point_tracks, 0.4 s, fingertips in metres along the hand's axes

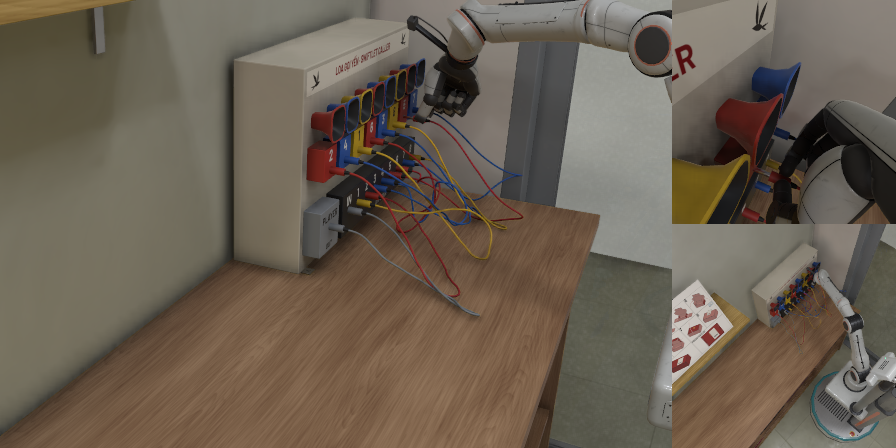R 188 -224 1896, -41 81 41, 35 -27 90, 0, tips 25 51 154, 26 79 157, 9 64 89, -15 61 79, -31 60 72. Base. Camera 684, 4 -93 -37
0: (445.5, 73.3, 1.847)
1: (419.1, 122.2, 1.887)
2: (421.5, 120.6, 1.905)
3 thumb: (0.025, 0.051, 0.154)
4 index: (0.026, 0.079, 0.157)
5 middle: (0.009, 0.064, 0.089)
6 ring: (-0.015, 0.061, 0.079)
7 little: (-0.031, 0.060, 0.072)
base: (0.000, 0.000, 0.000)

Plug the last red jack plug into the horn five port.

0: (445.8, 73.0, 1.847)
1: (419.3, 121.8, 1.887)
2: (421.6, 120.3, 1.905)
3 thumb: (0.026, 0.057, 0.151)
4 index: (0.027, 0.074, 0.154)
6 ring: (-0.015, 0.062, 0.079)
7 little: (-0.030, 0.059, 0.073)
